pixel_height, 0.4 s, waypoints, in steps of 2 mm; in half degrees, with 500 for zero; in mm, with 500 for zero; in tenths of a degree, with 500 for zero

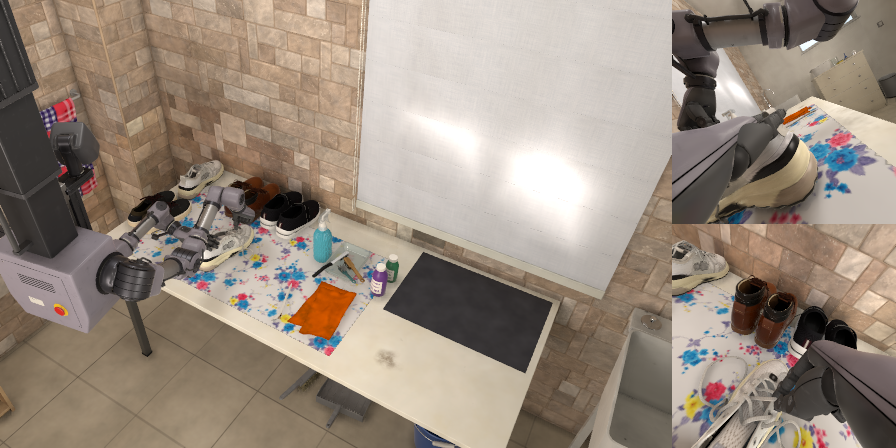R -377 1462 1732, -29 95 -9, 50 23 84, 0, tips 14 42 125, 21 50 125, 5 45 64, -12 43 56, -28 40 51. L -529 1546 1636, 41 86 -30, -83 49 28, 30, tips 57 -104 74, 30 -143 97, 5 -153 102, -20 -145 98, -45 -127 79. Base. Camera 2333, 1 64 77, 100 -2 0

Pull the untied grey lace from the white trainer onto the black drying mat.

R240224444502499499501t502511496i499490496m500500500r500500500l500500500 L197258386499498507484t495498499i495508508m500500500r506514513l503499496 B500500500
